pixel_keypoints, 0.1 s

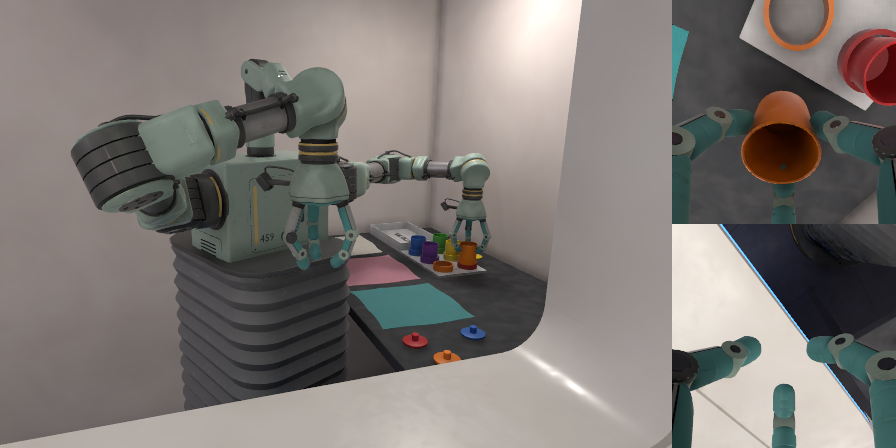R -28 52 735, -1 97 24, 74 -16 65, 39, tips 0 -28 146, 24 14 146, -24 14 146. L 405 70 1425, 0 97 24, 21 -23 95, 47, tips 0 30 146, 28 -17 146, -27 -16 146. Base. Camera 1396, 1 -97 -24

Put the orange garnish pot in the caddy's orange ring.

R482435501t500500500i500500500m500500500 L617467529615520524615526534t500492498i490506497m510506497 B500500500
